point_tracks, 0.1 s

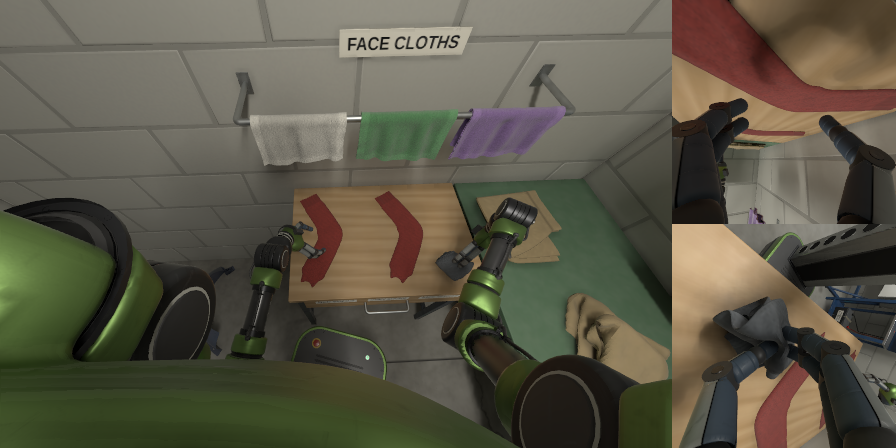R 422 128 813, -49 72 49, -62 10 -78, 2, tips 0 -14 143, 12 5 147, -12 5 148. L -75 58 853, 57 11 82, -42 -81 40, 79, tips 0 49 146, 12 -47 147, -12 -47 147. Base. Head 14 60. Camera 1637, 0 -50 -87
0: (486.7, 235.9, 0.755)
1: (459.2, 259.6, 0.822)
2: (457.8, 261.0, 0.805)
3: (0.000, -0.014, 0.143)
4: (0.012, 0.005, 0.147)
5: (-0.012, 0.005, 0.148)
10: (289.8, 237.0, 0.755)
11: (308.7, 227.8, 0.873)
12: (319.4, 251.0, 0.833)
13: (0.000, 0.049, 0.146)
14: (0.012, -0.047, 0.147)
15: (-0.012, -0.047, 0.147)
base: (0.000, 0.000, 0.000)
head: (0.243, 1.046)

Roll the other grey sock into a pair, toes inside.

0: (485.7, 236.7, 0.783)
1: (457.9, 260.8, 0.835)
2: (457.4, 261.5, 0.818)
3: (0.000, 0.010, 0.131)
4: (0.012, -0.017, 0.135)
5: (-0.012, -0.018, 0.135)
10: (289.7, 237.1, 0.755)
11: (308.7, 227.9, 0.873)
12: (319.4, 251.1, 0.833)
14: (0.012, -0.048, 0.147)
15: (-0.012, -0.048, 0.147)
